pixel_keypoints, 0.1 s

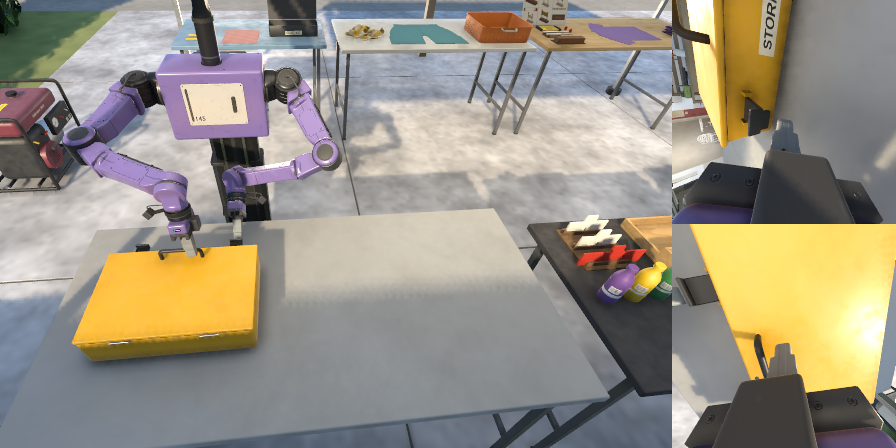R -423 81 1085, 5 84 54, 11 54 -84, 0. L -340 48 1285, 6 99 -9, -9 10 99, 0. Base. Camera 999, 3 -71 -70

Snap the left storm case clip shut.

R346504505359548512358558506 L401476498402527502401527494 B500500500
